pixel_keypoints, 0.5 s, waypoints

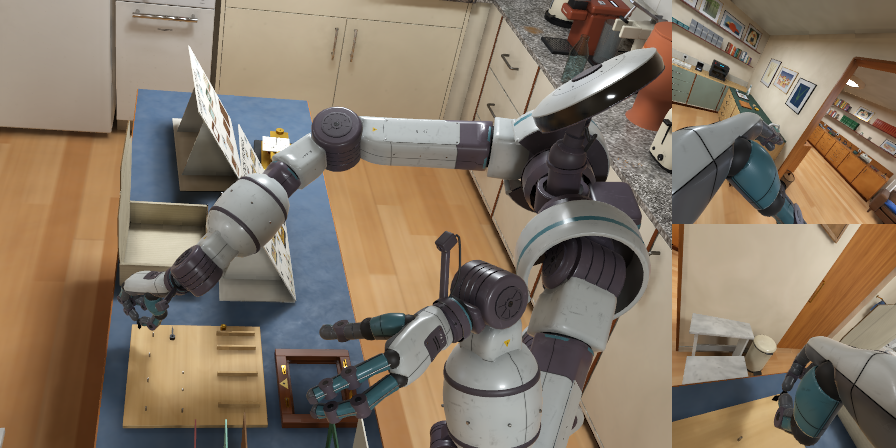R -446 220 1885, -23 77 60, -81 -49 32, 0, tips 24 44 133, 27 70 136, 9 55 82. L -12 185 1095, -95 22 20, 7 -48 87, 119, tips 21 14 152, 30 -130 154, 6 -130 154. Base. Camera 1396, 15 -80 -58

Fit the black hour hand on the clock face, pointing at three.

R319590485318651486311644486t500504499i500497498m500500499 L578682500494661500485760500 B500500500
